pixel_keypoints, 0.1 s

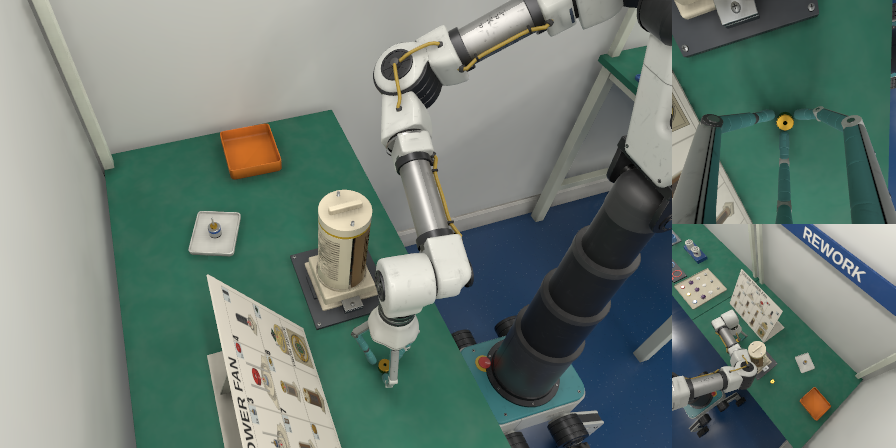R 92 268 1029, -3 63 78, 90 35 -25, 32, tips 0 -22 199, 20 12 199, -19 11 200. Base. Camera 979, 3 -63 -78

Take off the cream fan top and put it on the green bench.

R554659489t500500500i500499500m500500500 B500500500
